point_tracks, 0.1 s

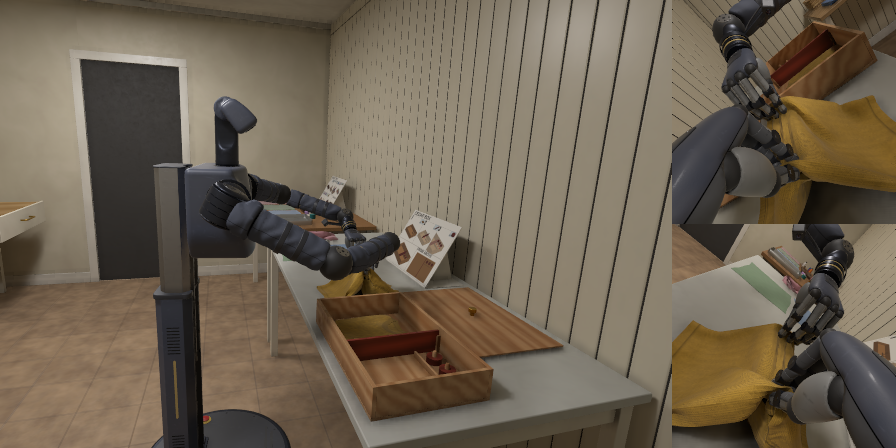R 113 173 1515, -13 85 52, -25 -53 81, 0, tips 15 39 125, 21 53 126, 3 49 126, -13 47 122, -27 49 109. L 72 147 1639, 7 99 -12, -31 13 94, 0, tips 16 -40 125, 22 -54 127, 3 -48 126, -13 -47 122, -28 -49 109. Base. Camera 605, 4 -98 -21
0: (370.1, 242.6, 1.453)
1: (365.5, 270.2, 1.507)
2: (363.9, 266.9, 1.523)
3: (0.015, 0.039, 0.125)
4: (0.021, 0.053, 0.126)
5: (0.003, 0.049, 0.126)
6: (-0.013, 0.047, 0.122)
7: (-0.027, 0.049, 0.109)
10: (350.4, 229.8, 1.653)
11: (351.7, 258.8, 1.648)
12: (353.4, 258.5, 1.630)
13: (0.016, -0.040, 0.125)
14: (0.022, -0.054, 0.127)
15: (0.003, -0.048, 0.126)
16: (-0.013, -0.047, 0.122)
17: (-0.028, -0.049, 0.109)
base: (0.000, 0.000, 0.000)

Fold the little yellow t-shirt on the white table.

0: (370.4, 237.2, 1.448)
1: (365.8, 265.0, 1.501)
2: (364.1, 261.8, 1.518)
3: (0.021, 0.078, 0.104)
4: (0.019, 0.028, 0.115)
5: (0.006, 0.036, 0.119)
6: (-0.013, 0.047, 0.121)
7: (-0.028, 0.049, 0.109)
10: (350.7, 224.7, 1.650)
11: (352.0, 253.8, 1.645)
12: (353.6, 253.5, 1.626)
13: (0.020, -0.079, 0.103)
14: (0.018, -0.029, 0.115)
15: (0.006, -0.036, 0.119)
17: (-0.028, -0.050, 0.109)
